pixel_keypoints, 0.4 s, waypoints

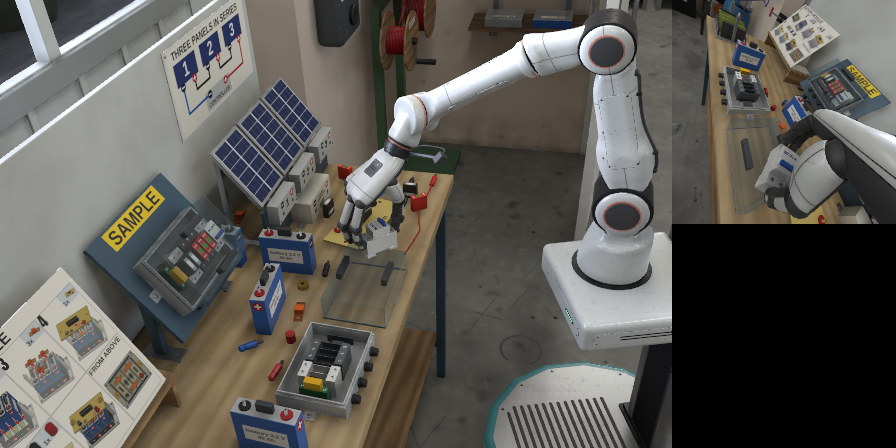R 97 21 1607, 11 80 59, -88 35 -31, 73, tips 22 20 177, 33 114 178, 8 114 178, -14 61 79, -31 60 72. Base. Camera 1102, -9 -81 -58

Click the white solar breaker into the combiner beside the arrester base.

R510503428533567421498571442t506560481i498468494m499469491r500500500l501500500 B500500500
